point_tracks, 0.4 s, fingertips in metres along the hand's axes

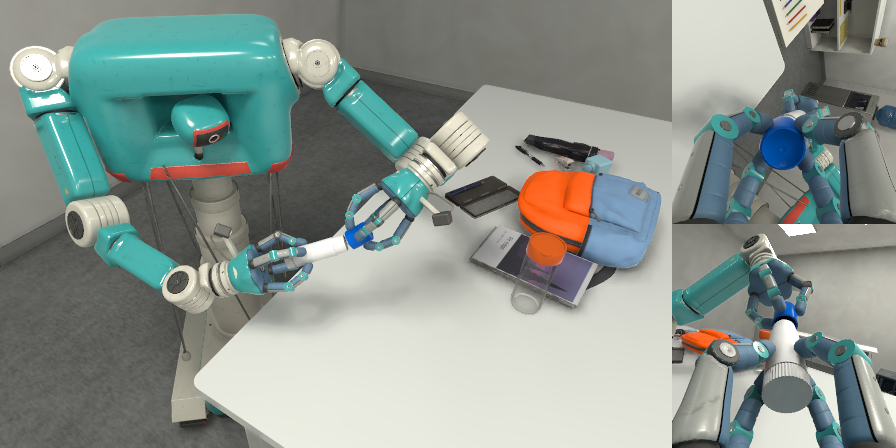R -54 52 743, 94 -29 -17, 23 92 -31, 25, tips 0 -18 123, 20 0 123, 0 20 122, -18 0 122. L 39 16 722, -73 68 8, -4 8 -100, 27, tips 0 20 121, 21 0 122, 0 -20 122, -19 0 122. Camera 678, 0 -79 -62
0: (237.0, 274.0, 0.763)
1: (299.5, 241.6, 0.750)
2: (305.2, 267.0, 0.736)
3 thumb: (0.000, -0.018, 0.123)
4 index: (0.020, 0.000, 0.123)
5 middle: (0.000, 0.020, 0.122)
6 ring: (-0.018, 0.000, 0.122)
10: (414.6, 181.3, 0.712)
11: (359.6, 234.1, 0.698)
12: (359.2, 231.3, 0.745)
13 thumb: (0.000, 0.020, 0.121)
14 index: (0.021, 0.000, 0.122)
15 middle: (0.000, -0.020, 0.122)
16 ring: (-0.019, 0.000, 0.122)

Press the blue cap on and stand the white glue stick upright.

0: (236.9, 274.0, 0.763)
1: (300.4, 245.9, 0.747)
2: (304.1, 262.4, 0.738)
3 thumb: (0.000, 0.006, 0.108)
4 index: (-0.012, 0.000, 0.101)
5 middle: (0.000, -0.013, 0.101)
6 ring: (0.013, 0.000, 0.101)
10: (409.5, 183.5, 0.714)
11: (354.0, 235.1, 0.708)
12: (354.0, 233.1, 0.740)
13 thumb: (0.000, -0.007, 0.103)
14 index: (-0.019, -0.002, 0.090)
15 middle: (0.001, 0.020, 0.089)
16 ring: (0.019, -0.002, 0.089)
